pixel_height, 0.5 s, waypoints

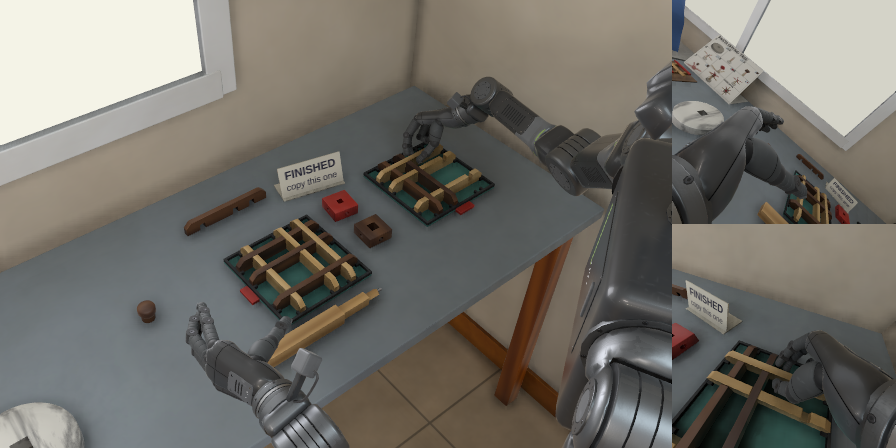R 201 1018 1297, -36 88 -31, -65 0 76, 18, tips 15 30 124, 24 63 125, 7 63 125, -10 40 66, -21 39 60. L -114 780 621, 2 22 97, 99 13 -5, 96, tips 15 12 123, 21 -106 124, 4 -106 125, -13 -107 122, -28 -104 102. Base. Camera 1057, 1 69 72, 100 -2 0

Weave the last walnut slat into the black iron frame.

R398141097534508499499t500499500i499500500m500500500r500500500l500500500 L242317278500500500500 B500500500
